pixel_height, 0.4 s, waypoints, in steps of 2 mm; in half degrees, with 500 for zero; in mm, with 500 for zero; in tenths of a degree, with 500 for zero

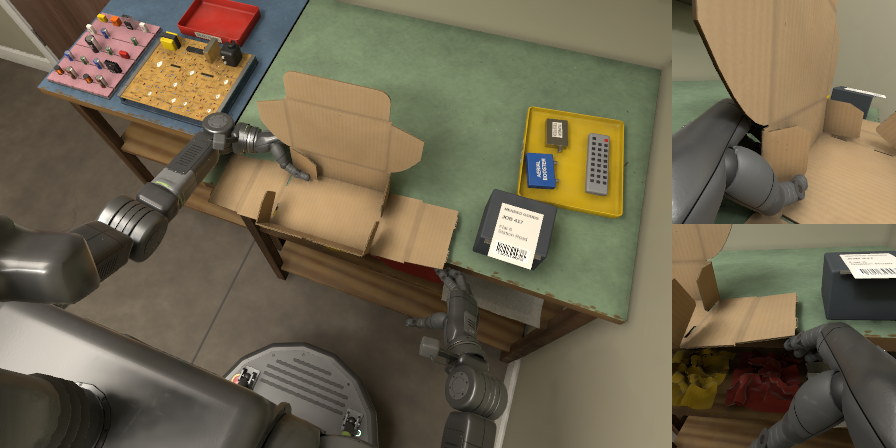R 114 854 243, -48 73 49, 55 -18 82, 96, tips 15 -12 123, 21 106 124, 4 106 126, -13 106 122, -28 104 102. L -110 820 527, 65 50 -58, -76 45 -46, 31, tips 20 -24 123, 21 -69 125, 4 -71 125, -13 -66 122, -25 -69 109. Base. Camera 1621, -7 90 43, 100 7 0

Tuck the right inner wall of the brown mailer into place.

R422278408505501490500t500500501i500501500m500500500l500500500 L312171396498499502507t495508501i500501500m500500500r500501500l499501500 B501500500
